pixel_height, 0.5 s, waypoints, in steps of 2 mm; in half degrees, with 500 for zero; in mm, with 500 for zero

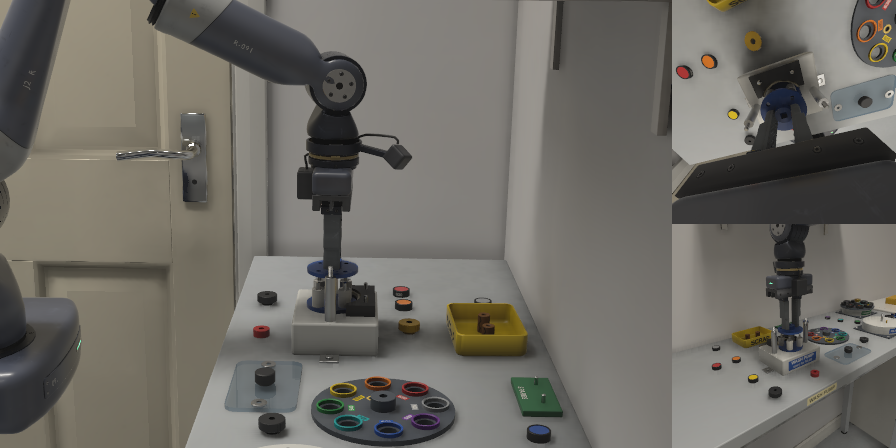R -1 379 1238, -1 100 0, -4 0 -100, 22. Camera 1340, 0 26 97, 100 -1 0

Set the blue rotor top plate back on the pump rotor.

R331265474500500500494
